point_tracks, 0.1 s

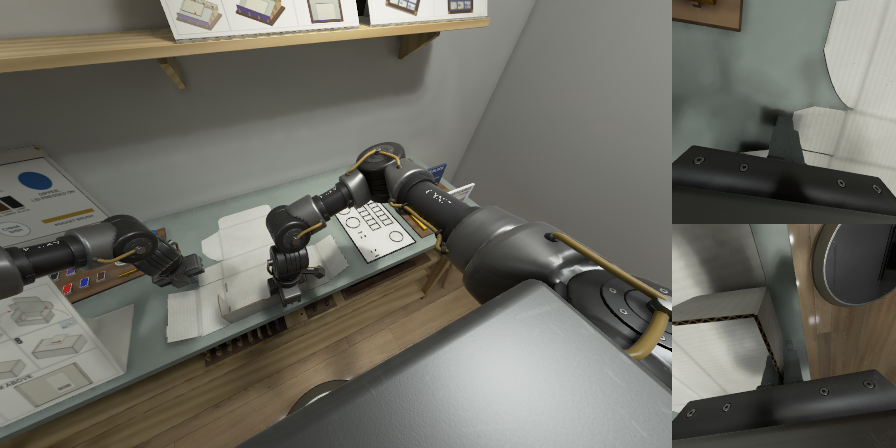R -151 215 653, -22 67 71, 43 72 -54, 3. L -446 173 702, -12 47 87, 90 -32 30, 0. Base. Head -25 48. Camera 651, 0 -67 -74
0: (285.7, 276.3, 0.568)
1: (282.0, 293.4, 0.659)
2: (284.4, 300.4, 0.647)
10: (173.4, 266.5, 0.597)
11: (196.2, 276.8, 0.705)
12: (189.3, 279.3, 0.699)
base: (0.000, 0.000, 0.000)
head: (-0.434, 0.841)

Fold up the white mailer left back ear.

0: (286.3, 278.4, 0.577)
1: (283.1, 295.7, 0.667)
2: (285.1, 301.9, 0.656)
10: (174.0, 265.9, 0.601)
11: (197.2, 276.3, 0.709)
12: (190.3, 278.8, 0.703)
